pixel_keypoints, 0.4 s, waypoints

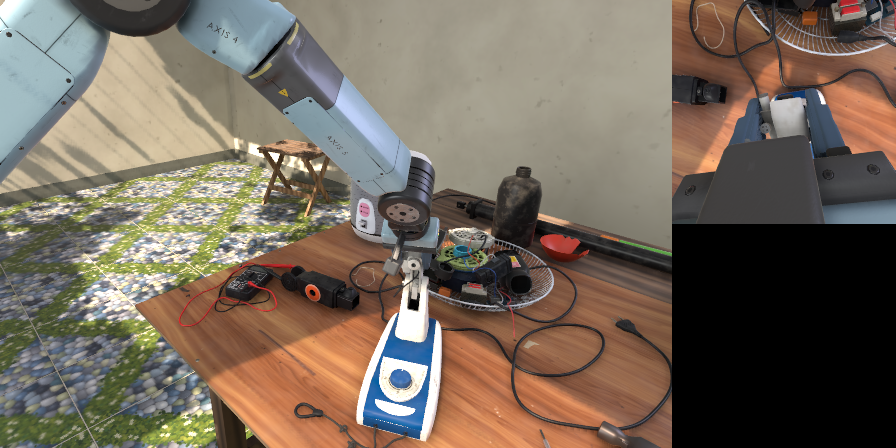R 151 68 847, 19 53 83, 96 9 -28, 43. Camera 589, 1 -91 -40

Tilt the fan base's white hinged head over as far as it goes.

R572500505562548500588553503
